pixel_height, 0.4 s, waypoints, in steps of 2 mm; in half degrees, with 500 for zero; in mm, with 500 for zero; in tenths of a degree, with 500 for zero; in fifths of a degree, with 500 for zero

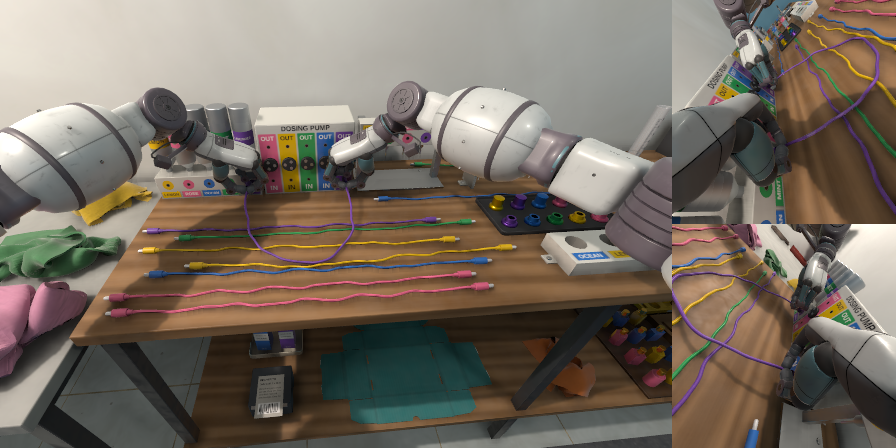R 25 413 680, -8 98 20, -100 -9 4, 0, tips 24 49 133, 28 67 135, 9 54 87. L -221 413 658, 3 97 24, -97 9 -22, 0, tips 24 -48 133, 28 -66 135, 9 -55 88. Base. Head -5 38. Camera 1248, 0 62 79, 100 0 0

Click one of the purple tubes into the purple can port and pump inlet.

R345186417501499497500t500504498i500497499m500500500 L247190417499501503500t501495498i501503498m500500500 B500500500 E500500
